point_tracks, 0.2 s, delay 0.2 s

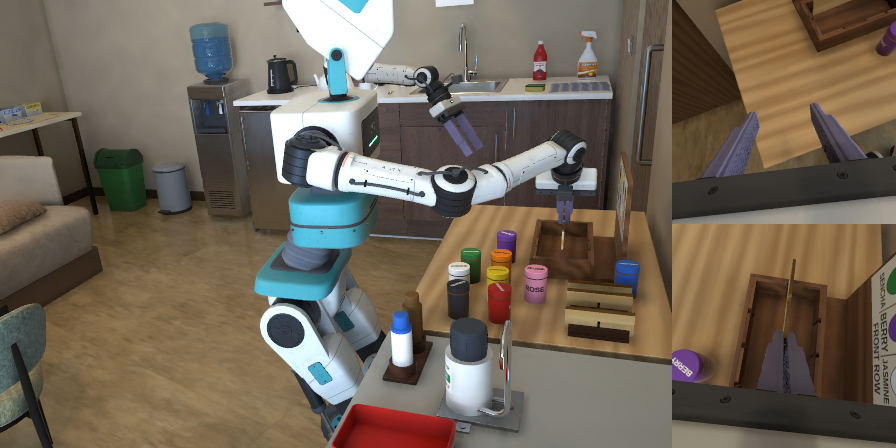R 567 -16 1488, 27 58 77, 93 5 -36, 3. L 411 -227 1798, 54 84 -3, -56 33 -76, 70. Base. Camera 1459, -8 -93 -35
0: (564.6, 186.1, 1.396)
1: (558.4, 216.3, 1.493)
2: (568.4, 216.7, 1.484)
10: (450.3, 114.0, 1.801)
11: (466.2, 151.0, 1.764)
12: (477.8, 144.0, 1.832)
base: (0.000, 0.000, 0.000)

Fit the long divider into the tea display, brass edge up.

0: (564.3, 188.3, 1.399)
1: (558.8, 218.3, 1.495)
2: (567.4, 218.6, 1.487)
10: (450.4, 113.9, 1.801)
11: (466.2, 151.0, 1.764)
12: (477.8, 144.0, 1.832)
